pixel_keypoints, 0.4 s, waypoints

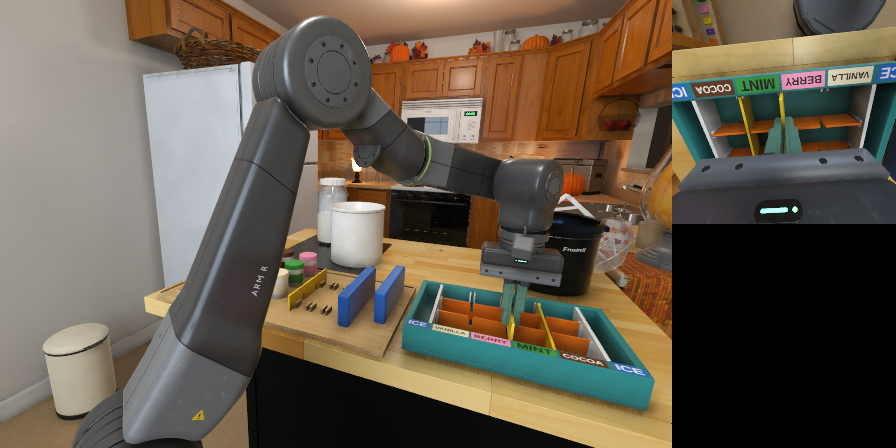R 294 156 548, -1 98 22, -91 -10 39, 3. Base. Camera 337, 2 -98 -22

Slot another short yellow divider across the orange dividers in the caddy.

R681543504677646506666643502 B500500500
